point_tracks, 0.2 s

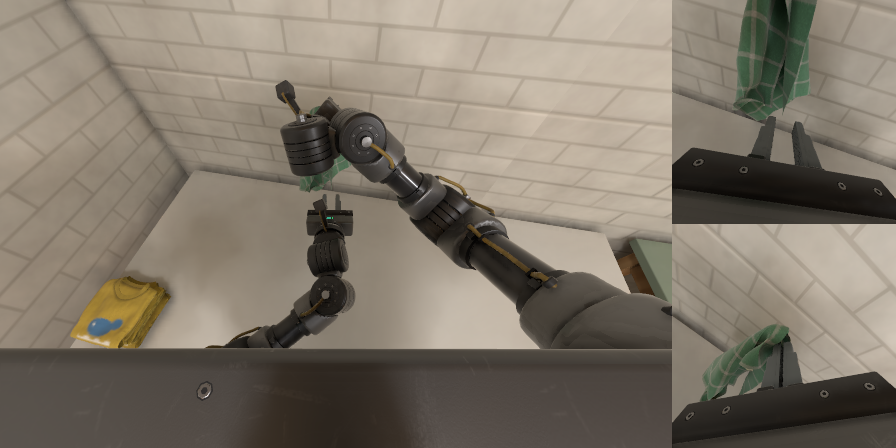R -26 -232 560, 8 -54 84, 66 -59 -45, 2. L -14 -67 687, 1 -67 74, 100 1 -1, 24. Base. Head 0 57. Camera 1572, 0 -54 -84
0: (315.7, 132.2, 0.460)
1: (320.5, 123.2, 0.565)
2: (326.7, 115.5, 0.555)
10: (328.8, 228.6, 0.597)
11: (338.1, 198.6, 0.686)
12: (322.0, 198.5, 0.687)
base: (0.000, 0.000, 0.000)
head: (0.002, 0.999)

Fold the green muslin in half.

0: (315.7, 132.2, 0.460)
1: (320.8, 122.8, 0.565)
2: (326.6, 115.8, 0.556)
10: (330.2, 222.8, 0.608)
11: (338.3, 194.0, 0.697)
12: (323.5, 194.0, 0.697)
